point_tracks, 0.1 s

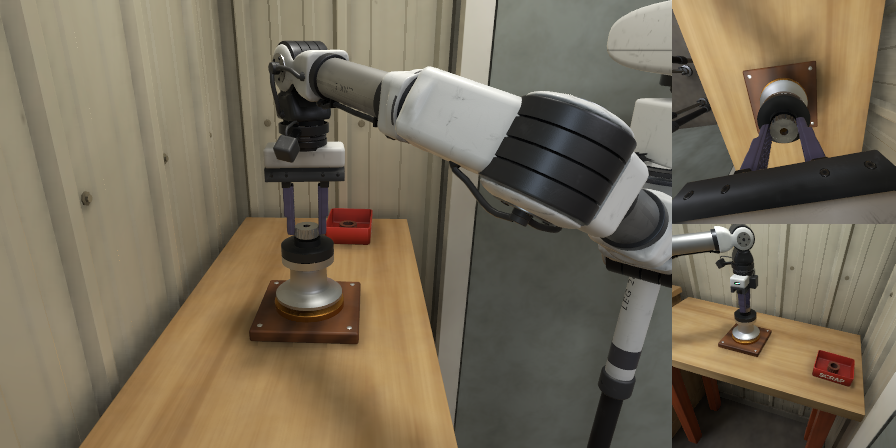R -44 2 689, 0 93 36, -100 2 -3, 35. Camera 1249, -1 -94 -35
0: (303.4, 144.2, 0.646)
1: (324.2, 223.9, 0.690)
2: (287.3, 224.5, 0.688)

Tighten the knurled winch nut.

0: (303.8, 144.3, 0.646)
1: (312.5, 225.1, 0.685)
2: (300.3, 223.2, 0.693)
